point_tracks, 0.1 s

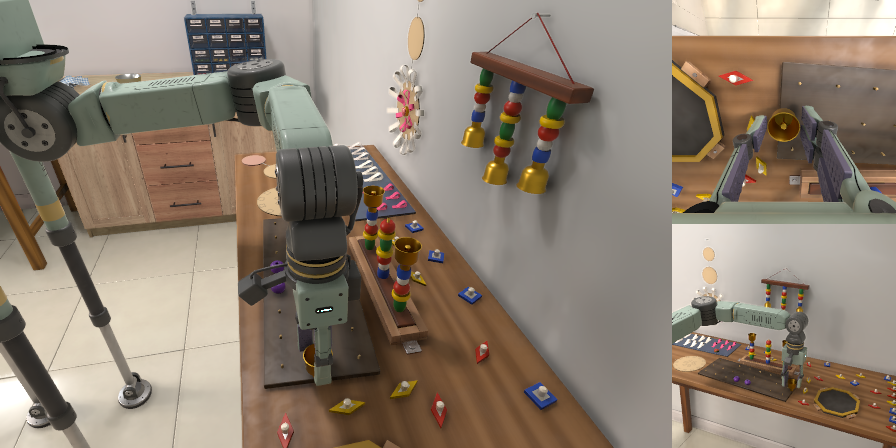R -22 167 512, -1 84 55, -21 -54 82, 44. Base. Camera 468, 1 -84 -54
0: (316.1, 282.4, 0.446)
1: (322.3, 374.2, 0.486)
2: (313.4, 334.1, 0.538)
base: (0.000, 0.000, 0.000)

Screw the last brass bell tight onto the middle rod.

0: (316.3, 283.4, 0.447)
1: (322.5, 375.0, 0.487)
2: (313.5, 334.9, 0.539)
